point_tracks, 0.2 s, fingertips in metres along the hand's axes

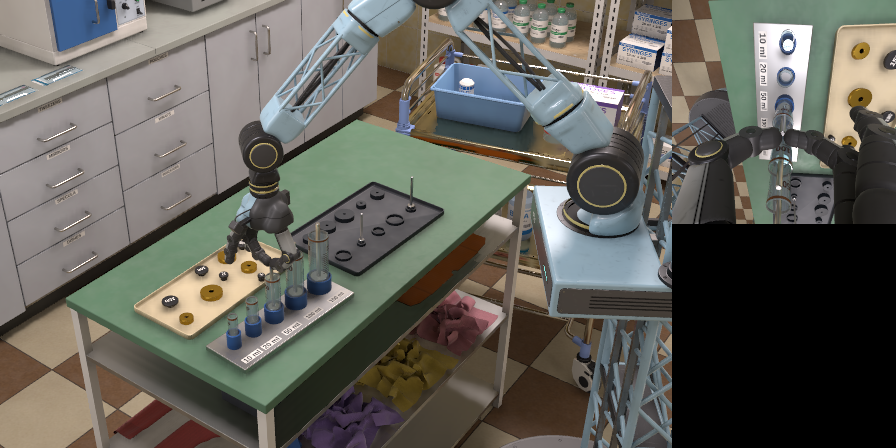R -138 86 2004, 4 86 51, -76 -31 57, 1, tips 0 -15 159, 30 95 177, 0 10 161, -30 95 176. Camera 1300, 0 -85 -53
0: (265.6, 214.6, 1.942)
1: (273.4, 265.3, 1.998)
2: (266.1, 261.9, 2.010)
3 thumb: (0.000, -0.015, 0.159)
4 index: (0.030, 0.095, 0.177)
5 middle: (0.000, 0.010, 0.161)
6 ring: (-0.030, 0.095, 0.176)

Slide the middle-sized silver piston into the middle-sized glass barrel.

0: (265.6, 214.7, 1.942)
1: (274.2, 265.7, 1.997)
2: (265.2, 261.5, 2.012)
3 thumb: (0.000, -0.019, 0.159)
4 index: (0.030, 0.096, 0.176)
5 middle: (0.000, 0.013, 0.161)
6 ring: (-0.030, 0.096, 0.175)
